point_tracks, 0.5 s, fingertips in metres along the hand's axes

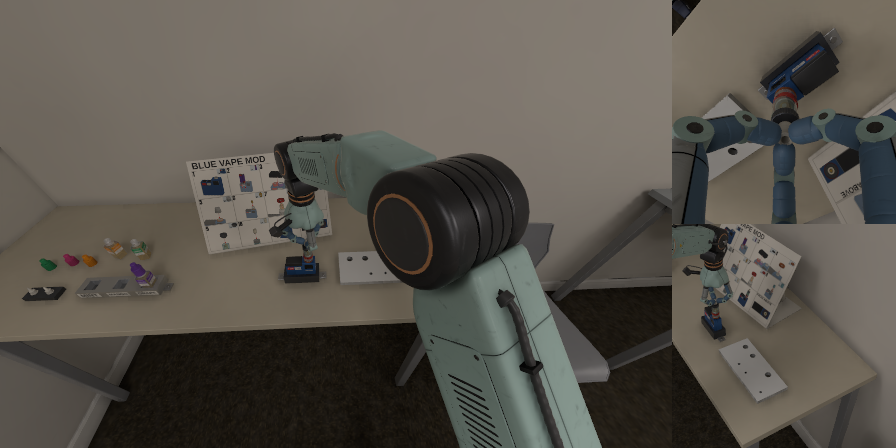R -77 52 670, 0 73 68, -40 -63 67, 8, tips 0 -11 132, 11 6 132, -10 6 132. Camera 1498, 0 -73 -69
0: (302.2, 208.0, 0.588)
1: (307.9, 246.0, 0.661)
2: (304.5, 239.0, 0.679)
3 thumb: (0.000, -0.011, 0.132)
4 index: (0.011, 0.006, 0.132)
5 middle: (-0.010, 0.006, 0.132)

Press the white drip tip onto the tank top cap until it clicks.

0: (302.6, 212.0, 0.596)
1: (307.7, 248.1, 0.672)
2: (305.3, 243.1, 0.685)
3 thumb: (0.000, -0.003, 0.126)
4 index: (-0.002, 0.000, 0.122)
5 middle: (0.001, -0.002, 0.122)
